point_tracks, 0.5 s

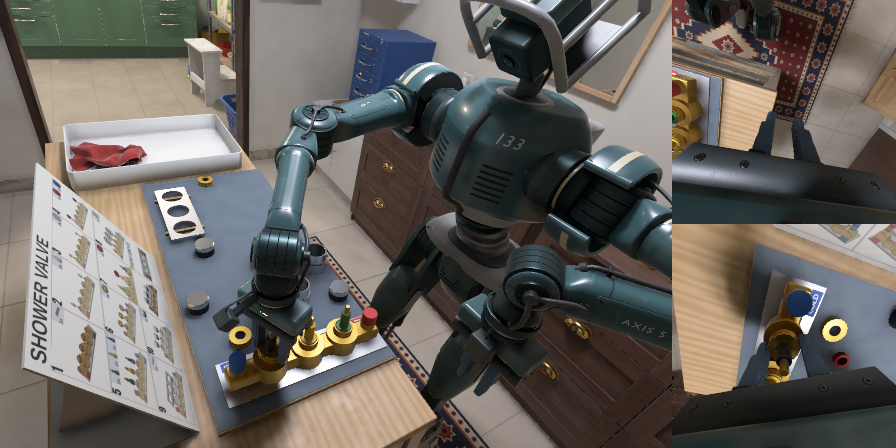R -107 205 667, -14 80 59, -84 -41 36, 41. L 204 227 593, -13 79 60, 54 56 -63, 24. Base. Camera 649, 13 -79 -59
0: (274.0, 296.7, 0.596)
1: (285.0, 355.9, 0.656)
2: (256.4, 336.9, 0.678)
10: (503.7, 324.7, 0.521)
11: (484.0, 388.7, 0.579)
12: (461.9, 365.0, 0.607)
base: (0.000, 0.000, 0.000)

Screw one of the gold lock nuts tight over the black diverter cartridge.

0: (274.0, 296.0, 0.597)
1: (268.5, 358.9, 0.647)
2: (272.1, 333.5, 0.688)
10: (503.7, 324.8, 0.521)
11: (484.0, 388.7, 0.579)
12: (461.9, 365.1, 0.607)
